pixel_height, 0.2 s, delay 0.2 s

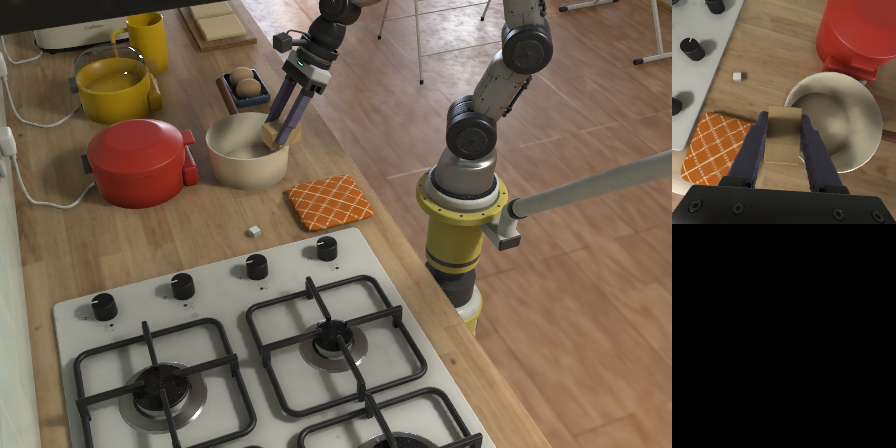R -100 728 1086, -47 84 -29, -54 -1 84, 35. Camera 849, 1 66 76, 100 -1 0

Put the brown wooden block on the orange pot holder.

R316164090500474499492
